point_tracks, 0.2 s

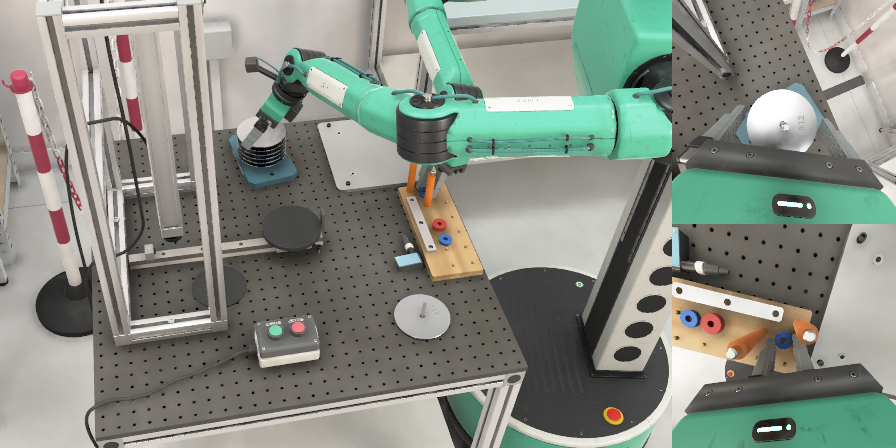R 193 -76 1773, -25 78 57, -58 -60 55, 25. L -163 -208 1794, -51 47 73, 34 -66 67, 110. Base. Camera 1231, 4 -70 -71
0: (445.2, 139.3, 1.704)
1: (433.4, 193.1, 1.761)
2: (419.6, 180.8, 1.786)
10: (284.4, 92.7, 1.707)
11: (270.3, 107.9, 1.837)
12: (245.9, 143.7, 1.751)
base: (0.000, 0.000, 0.000)

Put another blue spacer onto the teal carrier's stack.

0: (445.6, 135.6, 1.700)
1: (432.6, 188.7, 1.758)
2: (421.0, 178.4, 1.779)
10: (287.7, 88.8, 1.696)
11: (273.3, 104.3, 1.826)
12: (248.9, 140.3, 1.739)
